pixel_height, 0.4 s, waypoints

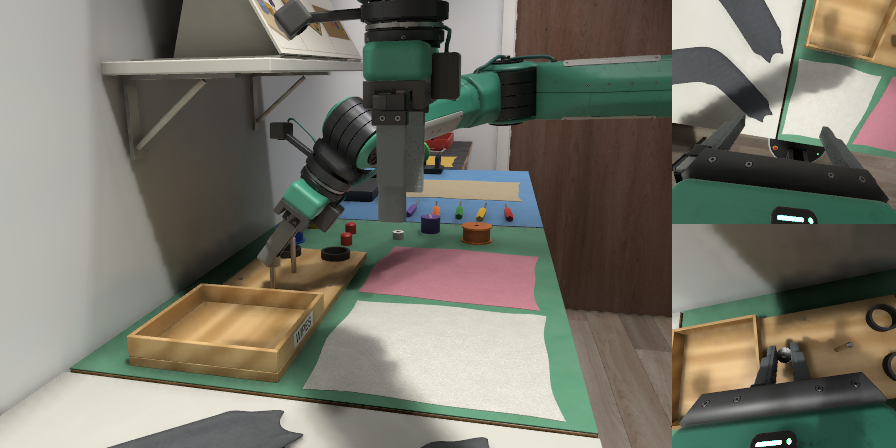R -95 241 805, -58 80 15, 25 1 97, 19. L 56 99 506, 0 100 0, 24 0 97, 110. Base. Camera 313, 0 24 97, 100 2 0

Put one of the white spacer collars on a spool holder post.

R271279030500500500513 L402190214500500500500 B500500500
